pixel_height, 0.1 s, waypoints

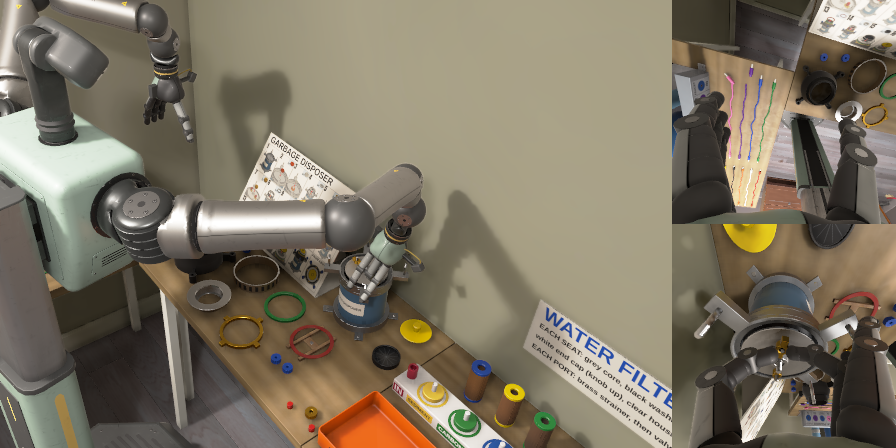R 176 1035 1177, -18 97 17, -61 2 -79, 8, tips 0 -15 129, 23 87 141, 0 10 131, -23 78 145. L -378 853 1517, 0 100 -1, 76 0 -65, 126, tips 0 76 145, 23 -74 147, 0 -74 147, -23 -74 147. Base. Camera 1201, 4 60 80, 100 -7 0

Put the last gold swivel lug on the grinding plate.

R375274163499502500492t500506497i500502499m500488493r500501500 L170125348501500500500 B500500500
